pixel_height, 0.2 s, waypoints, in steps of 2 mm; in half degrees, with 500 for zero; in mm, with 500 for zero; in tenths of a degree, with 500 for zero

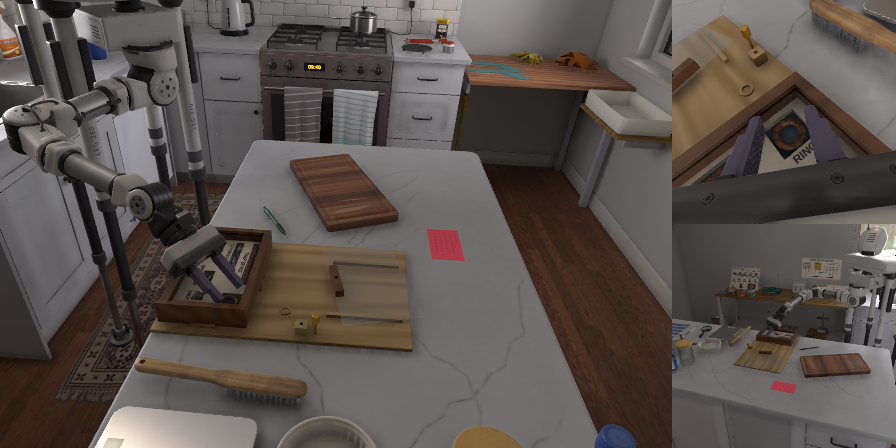R -186 597 697, 69 56 -46, -56 0 -83, 42. Base. Camera 1570, 2 54 84, 100 -3 0

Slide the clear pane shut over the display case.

R233277496501505500490 B500500500
